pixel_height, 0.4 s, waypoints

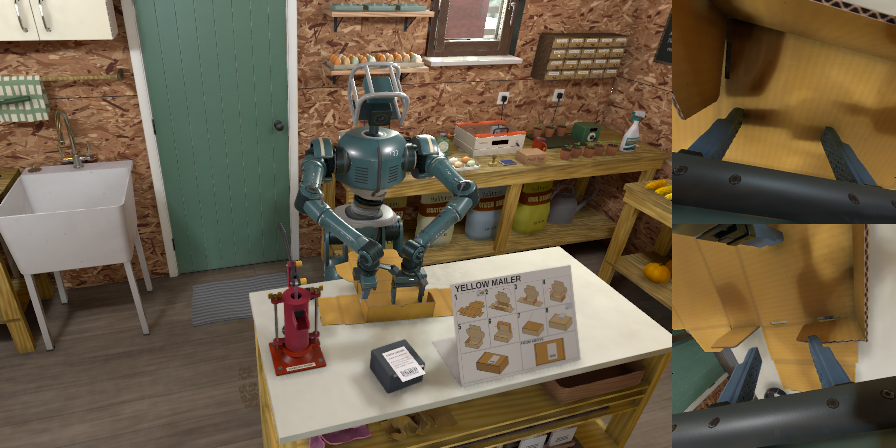R 125 996 1297, -4 93 36, 14 37 -92, 54. L 288 1076 1341, 0 100 0, -99 0 -16, 89. Base. Camera 1090, 2 50 87, 100 -3 0

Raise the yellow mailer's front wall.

R362290082507500501501 L410289050476500495489 B500500500
